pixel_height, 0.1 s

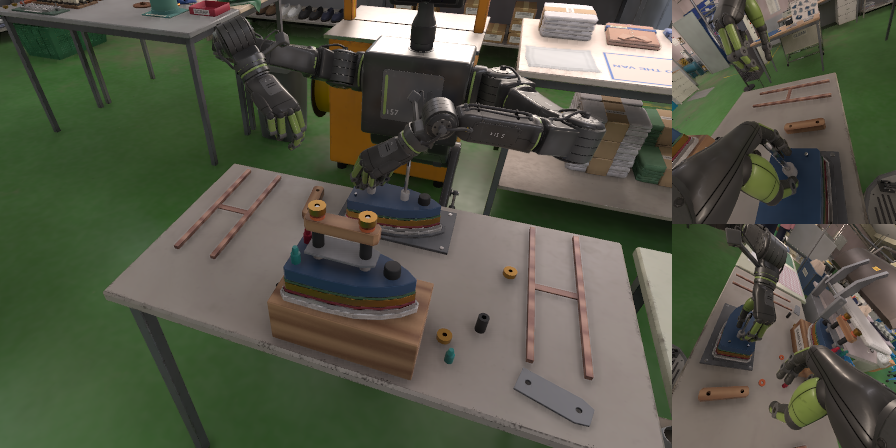R -107 455 835, 3 100 2, 71 -1 -70, 32, tips 15 23 125, 24 70 125, 6 71 125, -10 40 66, -22 40 59. L 83 562 828, -8 96 25, 98 4 17, 29, tips 15 -25 124, 24 -69 125, 6 -69 125, -10 -41 66, -22 -39 59. Base. Camera 667, 0 64 77, 100 0 0

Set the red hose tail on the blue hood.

R287154187499506500503t500498500i500502500m500501500r500500499l500500499 L372167142500500500501t500500500i500499500m500499500r500500500l500500500
